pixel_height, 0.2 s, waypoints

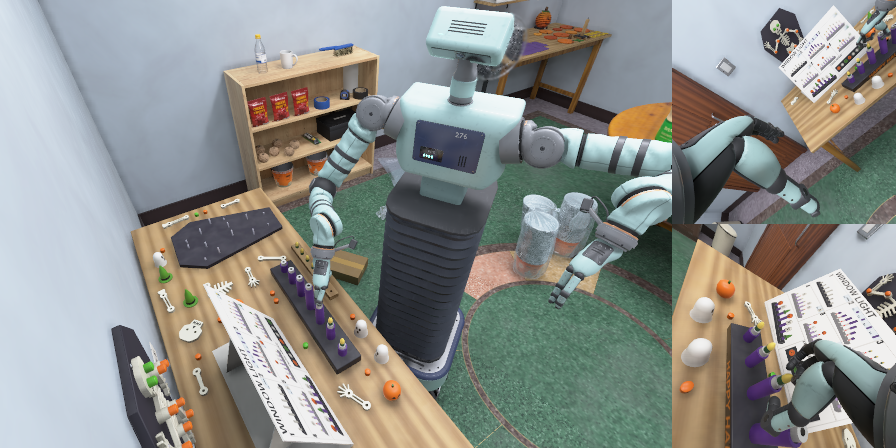R -49 831 666, 0 100 0, -23 0 -97, 27, tips 13 12 91, 13 67 91, 5 36 63. L 451 585 481, 0 100 0, 80 0 60, 81, tips 13 10 103, 18 -89 104, 3 -90 105. Base. Camera 957, -1 65 76, 100 2 0

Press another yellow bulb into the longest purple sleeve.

R323295126500500500501t500500500i500499500m500500500 L568287372 B500500500
